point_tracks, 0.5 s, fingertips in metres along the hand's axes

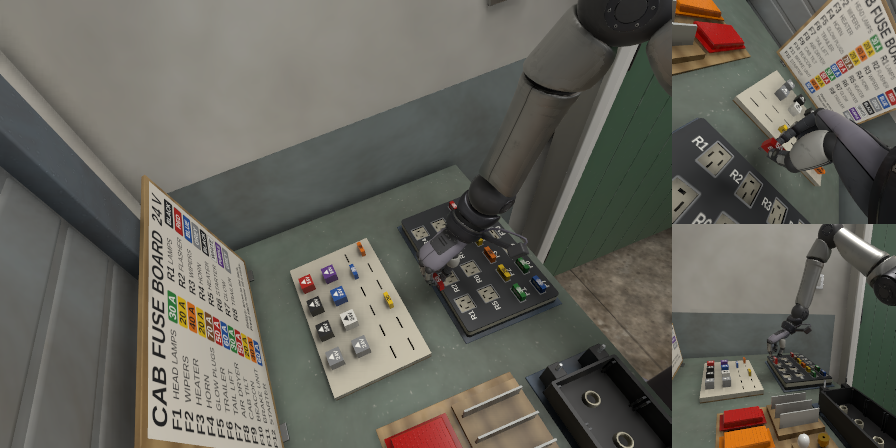R 193 105 708, 18 62 77, -92 38 -8, 0, tips 13 31 104, 14 48 105, 6 37 55, -8 36 48. Base. Camera 737, -19 -61 -77
0: (438.9, 241.6, 0.616)
1: (441.8, 276.2, 0.708)
2: (432.3, 280.3, 0.707)
3 thumb: (0.013, 0.031, 0.104)
4 index: (0.014, 0.048, 0.105)
5 middle: (0.006, 0.037, 0.055)
6 ring: (-0.008, 0.036, 0.048)
base: (0.000, 0.000, 0.000)

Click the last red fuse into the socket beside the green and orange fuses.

0: (507.2, 201.0, 0.643)
1: (501.6, 239.4, 0.735)
2: (492.4, 243.1, 0.734)
3 thumb: (0.014, 0.037, 0.102)
4 index: (0.015, 0.043, 0.104)
5 middle: (0.005, 0.037, 0.055)
